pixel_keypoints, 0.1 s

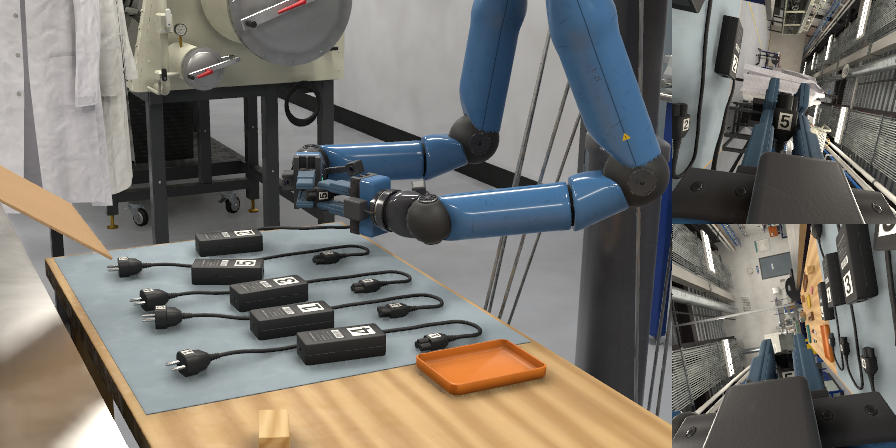R -53 -51 1780, -3 28 -96, 0 96 28, 22. L -14 -50 1775, -72 -19 66, 0 -96 -28, 24. Base. Camera 1445, 0 -96 -28

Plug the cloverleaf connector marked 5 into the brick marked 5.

R472429500468445502468461498 L543474500491447502491464498 B500500500
